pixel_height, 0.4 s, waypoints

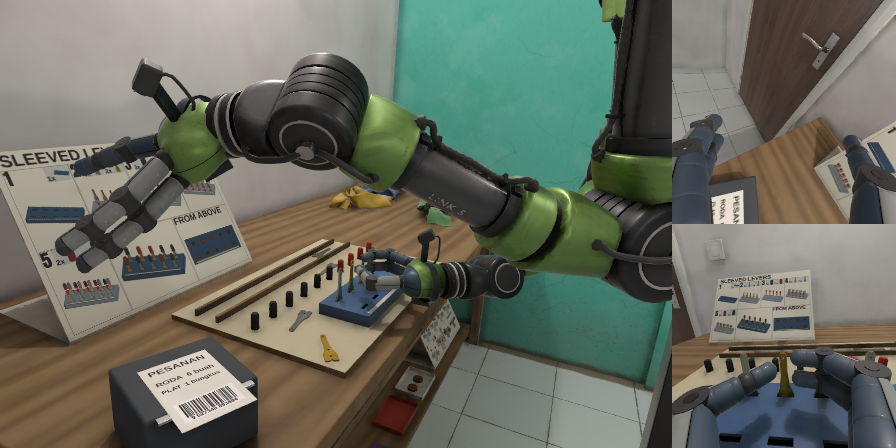R 49 286 762, -92 -2 38, 38 -3 92, 13, tips 0 -15 129, 12 15 131, -12 14 131. L -229 104 422, -84 50 -19, -39 -32 86, 126, tips 0 75 145, 12 -74 147, -12 -74 147. Base. Camera 364, 1 27 96, 100 -4 0

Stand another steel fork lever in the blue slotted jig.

R369245108492499482499t500500500i500500500m500500500 L086200260i500500500 B500500500
